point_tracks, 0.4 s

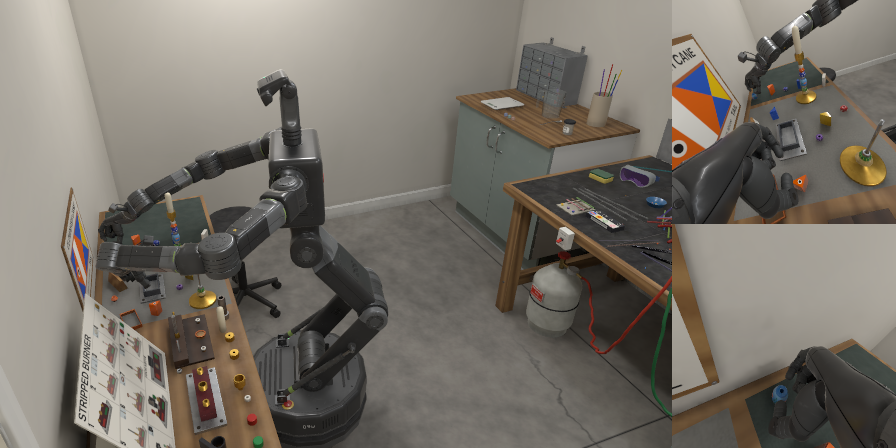R -847 76 1960, -23 96 19, -87 -29 41, 19, tips 16 23 106, 17 70 108, 6 44 74, -10 40 66, -21 39 59. L -577 176 1598, 31 72 62, 50 44 -75, 13, tips 17 -27 106, 17 -67 107, 7 -43 74, -10 -40 66, -21 -39 60. Base. Camera 1943, -1 -86 -51
0: (113.2, 212.4, 1.937)
1: (112.2, 244.8, 1.952)
2: (104.9, 241.6, 1.968)
3: (0.016, 0.023, 0.106)
4: (0.017, 0.070, 0.108)
5: (0.006, 0.044, 0.074)
6: (-0.010, 0.040, 0.066)
7: (-0.021, 0.039, 0.059)
10: (123.6, 253.8, 1.524)
11: (146.9, 283.5, 1.586)
12: (144.5, 277.9, 1.611)
13: (0.017, -0.027, 0.106)
14: (0.017, -0.067, 0.107)
15: (0.007, -0.043, 0.074)
16: (-0.010, -0.040, 0.066)
17: (-0.021, -0.039, 0.060)
base: (0.000, 0.000, 0.000)

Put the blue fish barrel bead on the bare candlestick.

0: (113.8, 219.9, 1.954)
1: (112.8, 251.9, 1.969)
2: (105.6, 248.7, 1.985)
4: (0.016, 0.072, 0.108)
6: (-0.011, 0.040, 0.066)
7: (-0.021, 0.038, 0.060)
10: (123.4, 254.0, 1.523)
11: (146.8, 283.7, 1.586)
12: (144.3, 278.0, 1.611)
17: (-0.021, -0.039, 0.059)
